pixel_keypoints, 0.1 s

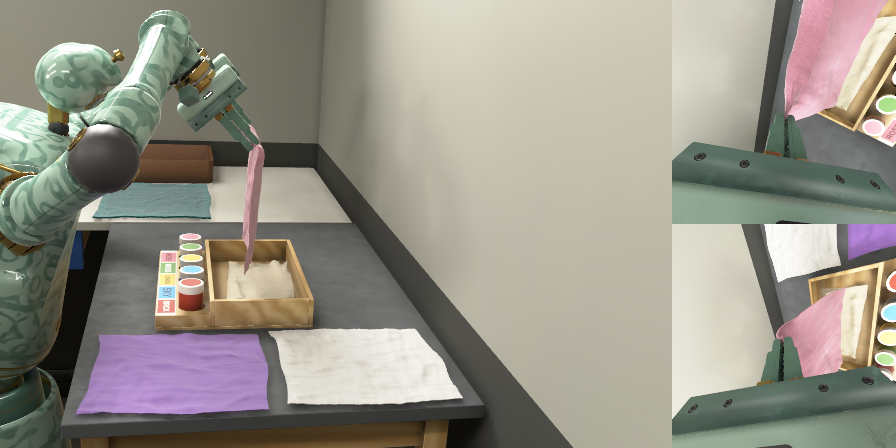R -146 -140 1334, 61 71 35, -77 64 5, 3. L -180 -198 1518, 61 71 35, -77 64 6, 3. Base. Camera 585, 6 -95 -29

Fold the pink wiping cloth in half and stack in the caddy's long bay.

R365296500417373500408383500 L364275499402351499408343500 B500500500
